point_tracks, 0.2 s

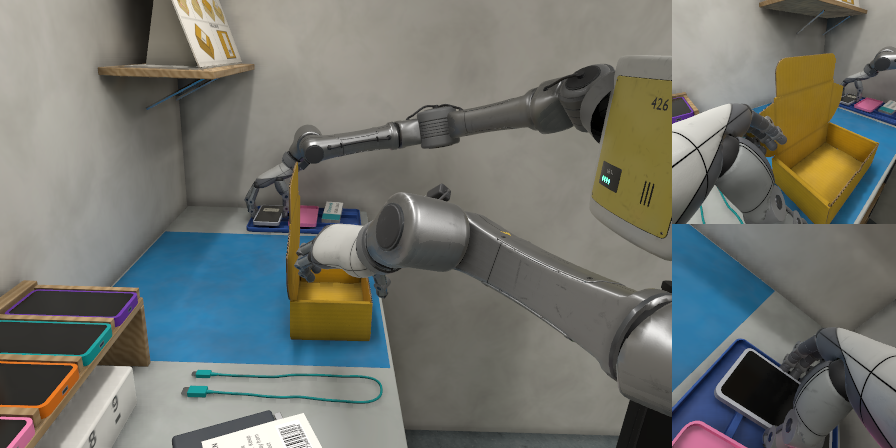R -188 -30 1354, -3 94 34, -100 -3 0, 66, tips 12 10 134, 25 92 135, 6 92 135, -11 92 132. L 22 75 718, 12 55 83, 89 31 -33, 91, tips 10 2 134, 25 -105 135, 7 -105 135, -12 -105 131. Base. Camera 1316, 3 -94 -34
0: (267.8, 170.7, 1.313)
1: (283.7, 212.7, 1.354)
2: (253.2, 211.7, 1.353)
3: (0.012, 0.010, 0.134)
4: (0.025, 0.092, 0.135)
5: (0.006, 0.092, 0.135)
6: (-0.011, 0.092, 0.132)
10: (340.8, 229.8, 0.619)
11: (383.7, 286.2, 0.699)
12: (316.9, 260.5, 0.736)
13: (0.010, 0.002, 0.134)
14: (0.025, -0.105, 0.135)
15: (0.007, -0.105, 0.135)
16: (-0.012, -0.105, 0.131)
base: (0.000, 0.000, 0.000)

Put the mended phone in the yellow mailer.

0: (267.6, 164.1, 1.307)
1: (281.0, 206.4, 1.348)
2: (255.5, 205.5, 1.348)
3: (0.014, 0.042, 0.129)
4: (0.024, 0.074, 0.134)
5: (0.006, 0.082, 0.133)
6: (-0.011, 0.089, 0.132)
10: (340.6, 229.8, 0.619)
11: (383.7, 286.3, 0.699)
12: (316.7, 260.4, 0.737)
14: (0.025, -0.104, 0.135)
